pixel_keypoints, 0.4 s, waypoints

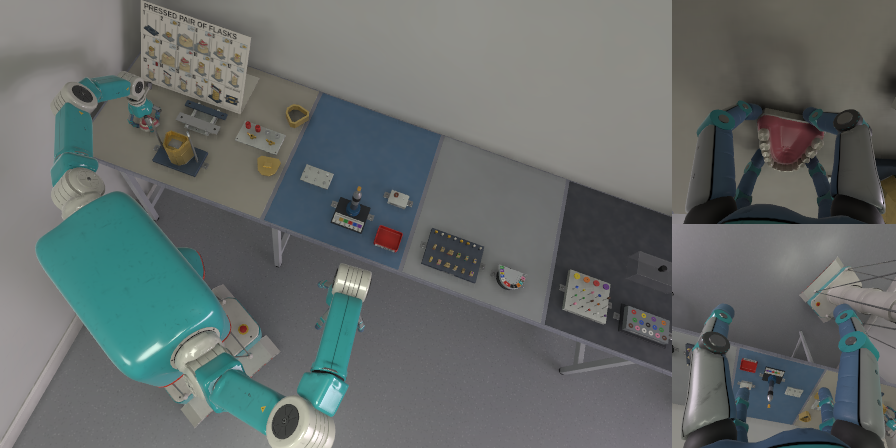R 11 201 1155, -10 38 92, -67 -70 22, 126, tips 0 -73 123, 72 0 123, 0 72 123, -72 0 123. L -711 -387 1778, -9 39 92, 86 -44 27, 59, tips 0 36 122, 40 0 123, 0 -36 123, -40 0 123. Base. Camera 2419, 10 -38 -92

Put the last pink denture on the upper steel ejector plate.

R509603500i500500500r500500500 L293279415313308420295319421t500490498i481500495m500516496r520500495 B500500500
